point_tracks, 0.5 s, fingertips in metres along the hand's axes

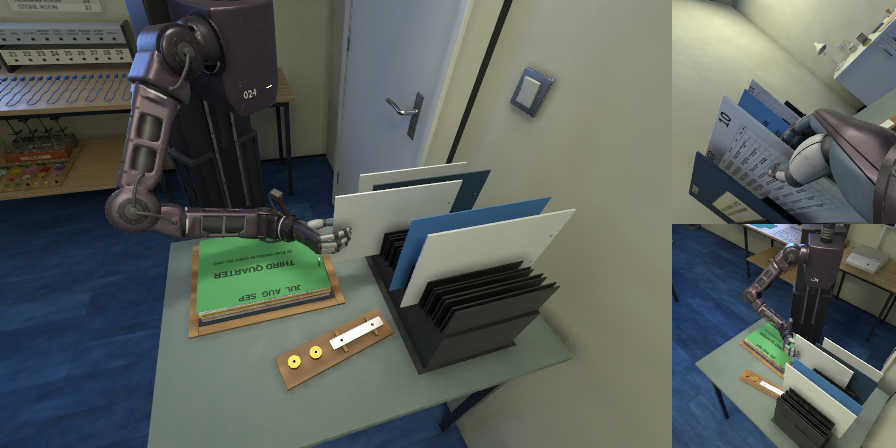R 19 7 692, 96 -23 14, 26 63 -73, 15, tips 12 25 105, 19 53 105, 3 52 105, -11 53 103, -23 52 92. Base. Camera 660, 6 -72 -70
0: (290.8, 239.2, 0.675)
1: (341.3, 221.5, 0.705)
2: (345.6, 231.4, 0.679)
3 thumb: (0.012, 0.025, 0.105)
4 index: (0.019, 0.053, 0.105)
5 middle: (0.003, 0.052, 0.105)
6 ring: (-0.011, 0.053, 0.103)
7 little: (-0.023, 0.052, 0.092)
base: (0.000, 0.000, 0.000)

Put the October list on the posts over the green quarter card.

0: (312.5, 246.8, 0.681)
1: (356.9, 220.2, 0.715)
2: (363.6, 227.7, 0.689)
3 thumb: (0.013, 0.026, 0.104)
4 index: (0.018, 0.053, 0.105)
5 middle: (0.003, 0.053, 0.105)
6 ring: (-0.011, 0.053, 0.102)
7 little: (-0.023, 0.054, 0.092)
